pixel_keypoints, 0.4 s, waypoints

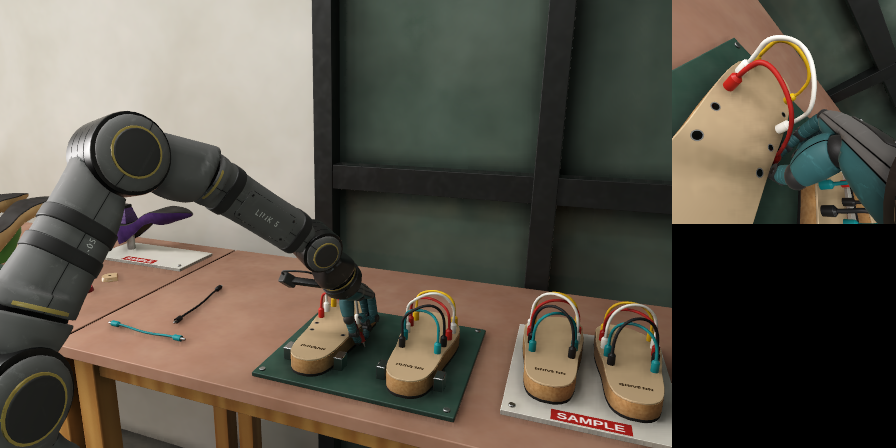R 44 190 936, 11 97 20, 60 -23 77, 4, tips 13 27 104, 13 51 105, 5 37 63. Base. Camera 454, -1 -97 -26

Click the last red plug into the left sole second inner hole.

R515565502520668505526662500t500505500i501494500m499500500 B500500500
